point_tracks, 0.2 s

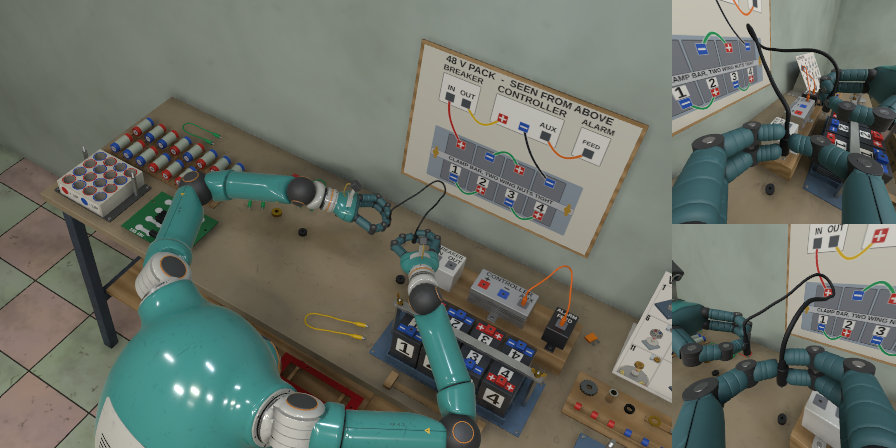R 194 25 1801, -1 -60 80, 100 -3 -1, 3, tips 0 -13 128, 12 6 129, -12 8 130. L 135 -12 1851, 94 29 17, -11 72 -68, 4, tips 0 12 131, 12 -7 131, -12 -10 131. Base. Camera 1603, 5 -68 -73
0: (419.2, 264.7, 1.705)
1: (409.5, 233.2, 1.801)
2: (418.9, 232.9, 1.801)
3: (0.000, -0.013, 0.128)
4: (0.012, 0.006, 0.129)
5: (-0.012, 0.008, 0.130)
10: (343.8, 204.0, 1.831)
11: (388.2, 221.7, 1.843)
12: (388.7, 214.9, 1.859)
13: (0.000, 0.012, 0.131)
14: (0.012, -0.007, 0.131)
15: (-0.012, -0.010, 0.131)
base: (0.000, 0.000, 0.000)

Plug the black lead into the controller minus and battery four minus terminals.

0: (419.1, 264.7, 1.705)
1: (410.1, 233.2, 1.801)
2: (418.3, 232.9, 1.801)
3: (0.000, 0.009, 0.112)
4: (0.012, -0.010, 0.118)
5: (-0.012, -0.012, 0.118)
10: (343.8, 203.9, 1.831)
11: (388.3, 221.0, 1.844)
12: (388.7, 215.2, 1.858)
13: (0.000, -0.012, 0.109)
14: (0.012, 0.011, 0.118)
15: (-0.012, 0.011, 0.118)
